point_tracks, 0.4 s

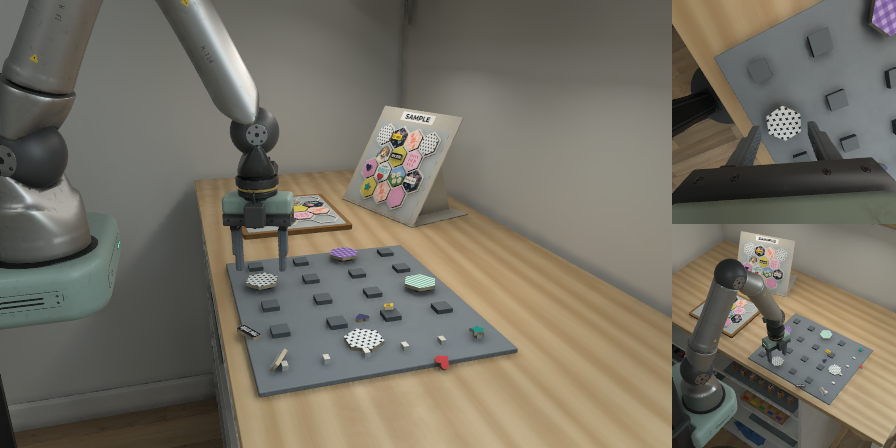R -127 66 923, 0 95 32, 100 1 -4, 62. Camera 1230, 0 -95 -32
0: (256.9, 193.7, 0.884)
1: (236.4, 261.4, 0.924)
2: (284.4, 262.0, 0.921)

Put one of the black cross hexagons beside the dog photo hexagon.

0: (257.4, 204.1, 0.890)
1: (237.0, 271.0, 0.930)
2: (284.7, 271.7, 0.927)
